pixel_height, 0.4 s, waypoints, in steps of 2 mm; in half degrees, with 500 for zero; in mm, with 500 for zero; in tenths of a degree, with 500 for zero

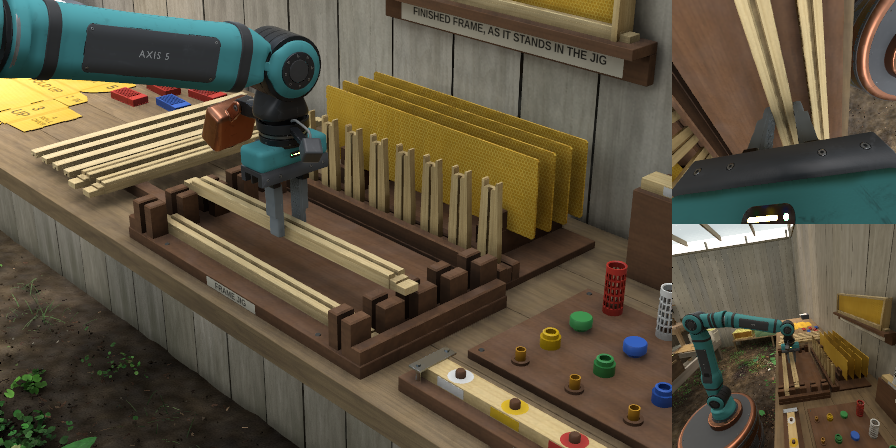R -77 648 1370, 1 100 -2, -76 0 -65, 27. Base. Camera 1550, -1 43 90, 100 2 0

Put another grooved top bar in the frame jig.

R288239438499500499473 B500500500
